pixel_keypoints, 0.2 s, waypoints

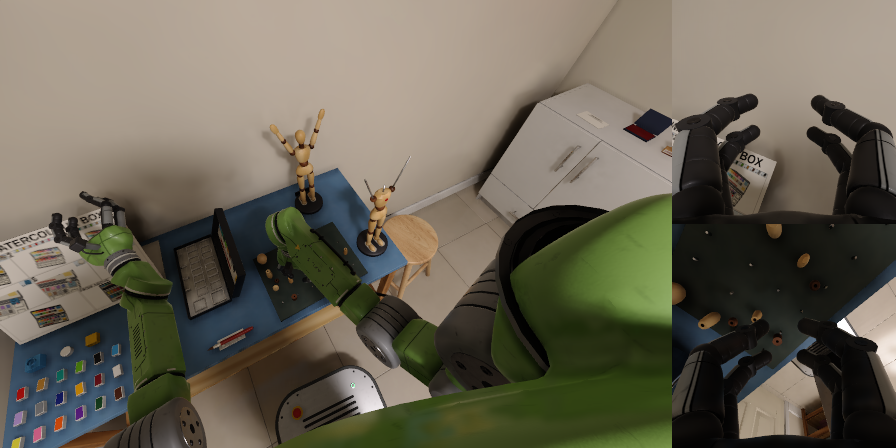R -110 146 828, 1 55 83, 96 23 -16, 27, tips 18 -21 146, 18 22 146, -18 21 146, -18 -21 146. L -571 -31 605, -70 -70 15, 72 -68 15, 51, tips 19 34 147, 18 -34 146, -18 -34 147, -18 34 146. Base. Head -23 56. Camera 1626, 0 -56 -83

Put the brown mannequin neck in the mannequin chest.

R451574515447595512465600514t500500499i500500500m500500499r500500499 L276535500258464499232492501t500500500i500500500m500500500r500500500 B500500500
